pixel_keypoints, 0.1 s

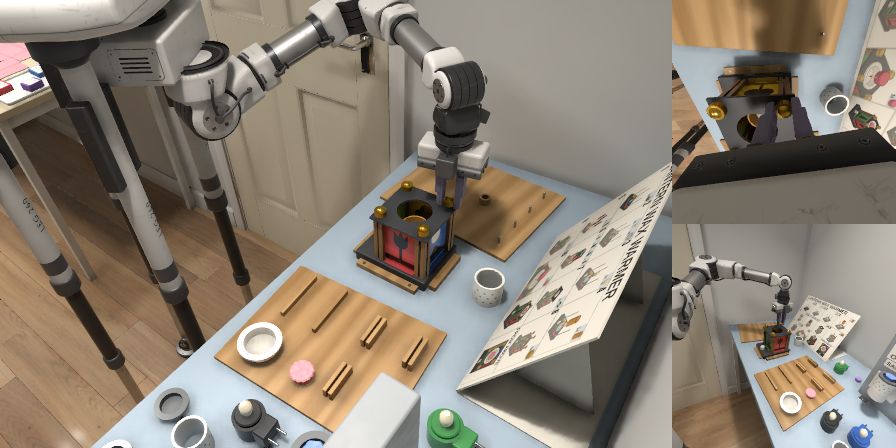R 207 -45 941, 8 75 66, 88 26 -40, 21. Base. Camera 754, -8 -74 -66

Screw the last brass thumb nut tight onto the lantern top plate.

R616378500607457498616465502 B500500500
